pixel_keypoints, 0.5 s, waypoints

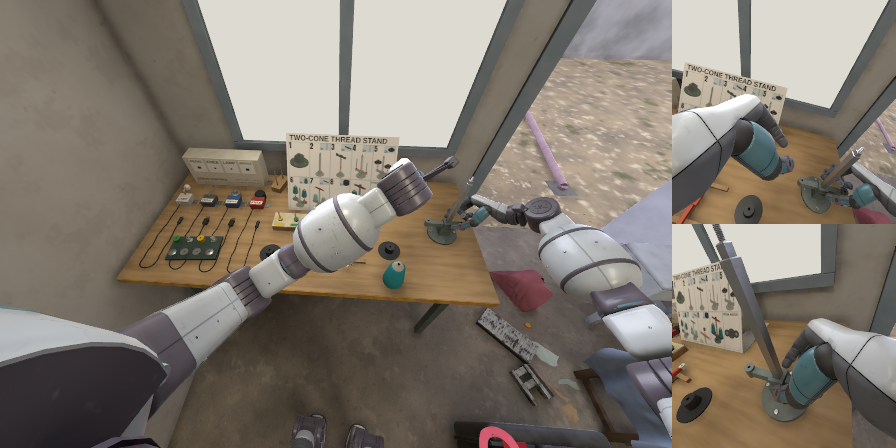R 424 -12 875, -68 50 54, -7 -78 63, 20, tips 22 30 153, 23 86 154, 9 54 88. L 243 -104 697, 62 28 74, 37 73 -58, 8, tips 21 -38 153, 24 -78 155, 8 -55 93. Base. Camera 752, 0 -63 -78

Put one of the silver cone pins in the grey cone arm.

R669453463636490461630473470t500500500i500500500m500500504 L565418500t500500500i500500500m500500499
